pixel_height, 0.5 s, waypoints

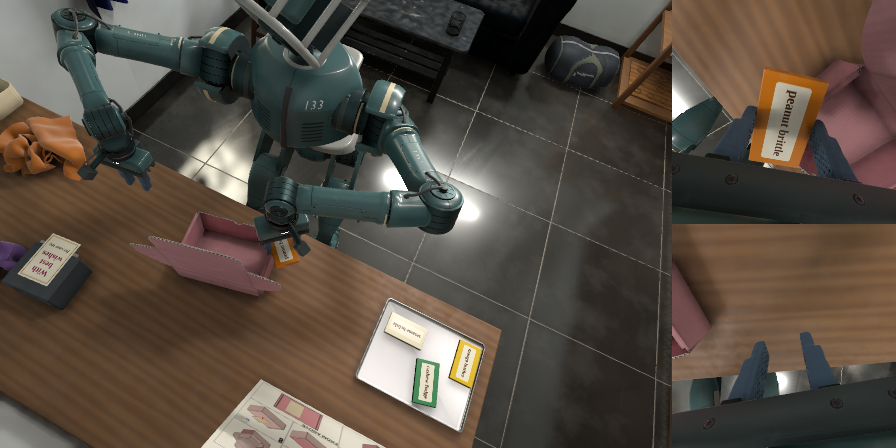R -393 832 553, -1 100 1, -95 -1 31, 34. L -36 840 407, 0 100 0, -94 -1 -34, 55. Base. Camera 974, 10 87 49, 99 -11 0

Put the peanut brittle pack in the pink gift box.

R137181143 L240243119500567500492 B500500500
